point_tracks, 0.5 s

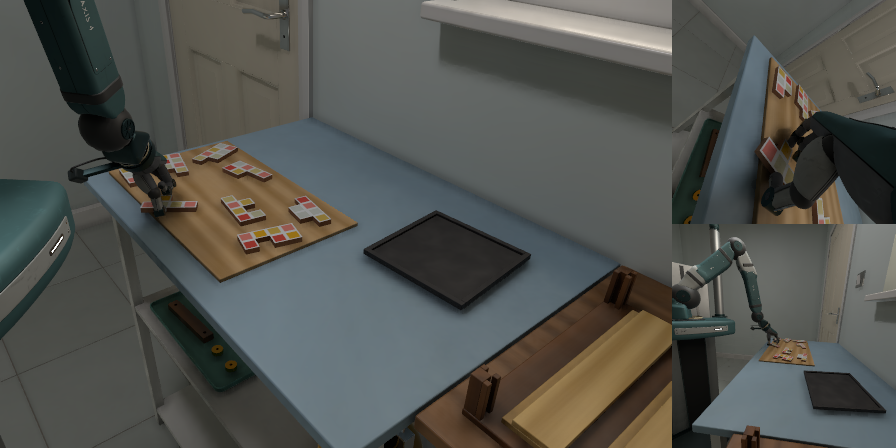R -312 -33 1028, 27 81 53, -10 -52 85, 28, tips 17 17 107, 16 77 109, 6 44 73. Base. Camera 518, 2 -86 -52
0: (137.9, 148.6, 0.965)
1: (165.2, 211.7, 1.007)
2: (169.2, 199.0, 1.048)
3: (0.017, 0.017, 0.107)
4: (0.016, 0.077, 0.109)
5: (0.006, 0.044, 0.073)
base: (0.000, 0.000, 0.000)

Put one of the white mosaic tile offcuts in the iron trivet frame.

0: (143.3, 140.6, 0.951)
1: (170.8, 203.2, 0.999)
2: (174.1, 194.6, 1.027)
3: (0.017, 0.029, 0.105)
4: (0.018, 0.065, 0.104)
5: (0.006, 0.044, 0.068)
